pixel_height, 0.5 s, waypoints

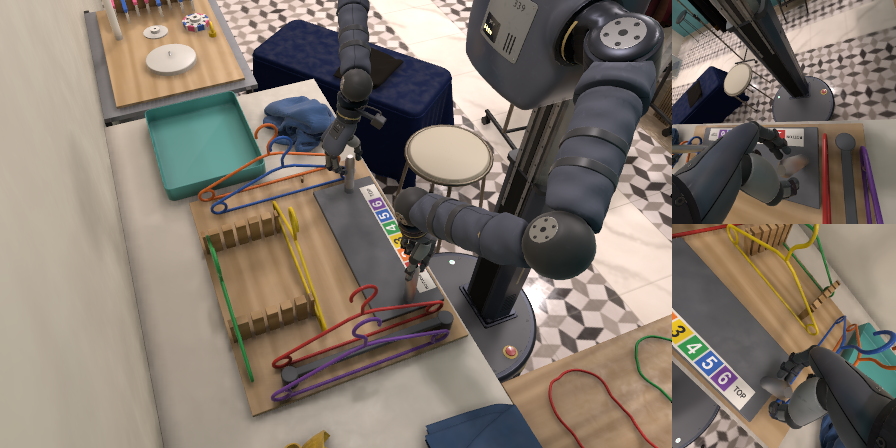R 36 978 1015, 32 93 21, -78 38 -50, 35, tips 15 22 125, 24 72 125, 7 72 125, -10 40 66, -22 39 60. L 170 977 681, -20 93 -32, -51 -38 -77, 35, tips 15 -22 124, 23 -71 126, 6 -72 125, -10 -40 66, -21 -39 60. Base. Camera 1111, 0 77 64, 100 0 0

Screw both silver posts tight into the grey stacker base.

R349162132499367500500t500500500i500500500m500500500r500500499l500500500 L413269134500367500499t500500500i500500500m500500500r500500500l500500500 B500500500
